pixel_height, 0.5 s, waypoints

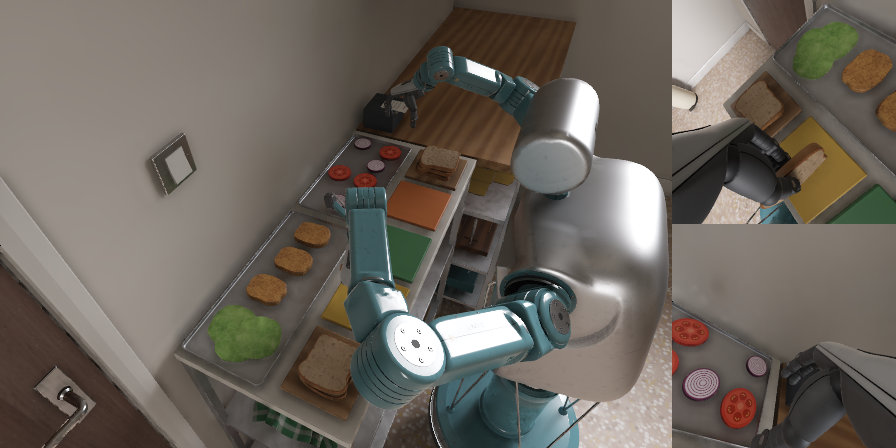R 167 719 1149, 0 100 0, -70 0 71, 78, tips 15 0 124, 21 93 126, 4 94 125. L 29 723 568, 25 81 53, 35 -59 73, 4, tips 15 -37 124, 21 -55 125, 4 -56 125. Base. Camera 864, -3 71 70, 100 4 0

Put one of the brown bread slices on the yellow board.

R400117145500500501501t500500500i500500500m500499500 L366282079494502503498t500499500i500501500m500501500
